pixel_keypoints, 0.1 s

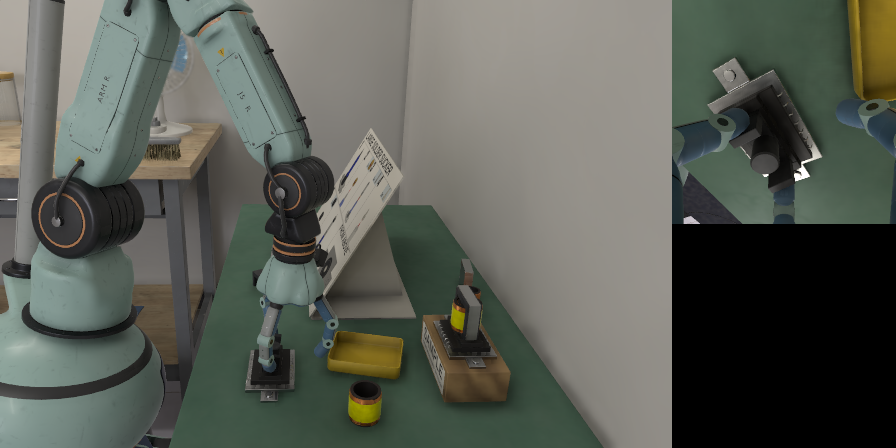R -75 183 819, -11 93 35, 57 34 -74, 72, tips 0 -37 146, 44 25 147, -37 22 148. Base. Camera 501, 3 -94 -35

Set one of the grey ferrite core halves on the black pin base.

R449573504435664496461700508t500512497i500500500m512486496 B500500500
